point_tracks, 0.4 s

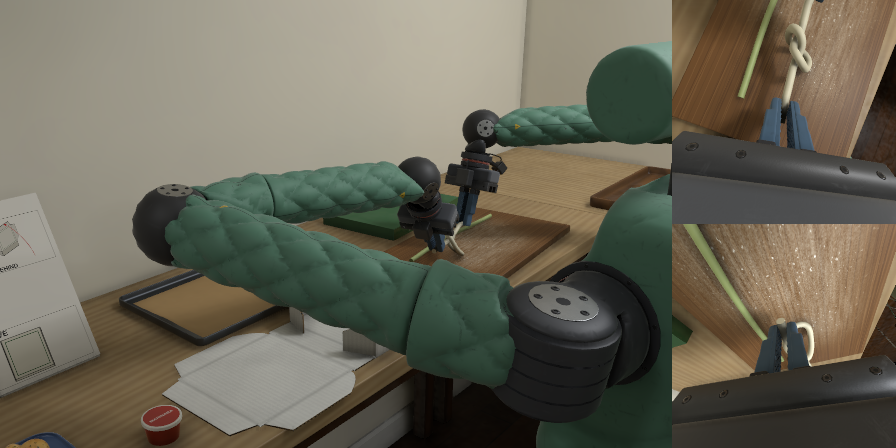R 290 -9 1598, -19 98 9, 74 20 -64, 9. L 211 43 1478, 28 60 75, 88 14 -45, 9. Camera 599, -2 -95 -32
0: (473.3, 166.9, 1.588)
1: (457.1, 217.7, 1.608)
2: (468.1, 220.1, 1.589)
10: (424.9, 208.1, 1.388)
11: (442.0, 244.6, 1.472)
12: (428.8, 242.5, 1.485)

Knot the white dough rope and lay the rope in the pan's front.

0: (464.1, 164.9, 1.625)
1: (450.4, 215.3, 1.639)
2: (461.1, 217.1, 1.625)
10: (399.8, 206.5, 1.383)
11: (421.1, 244.0, 1.462)
12: (409.0, 241.5, 1.477)
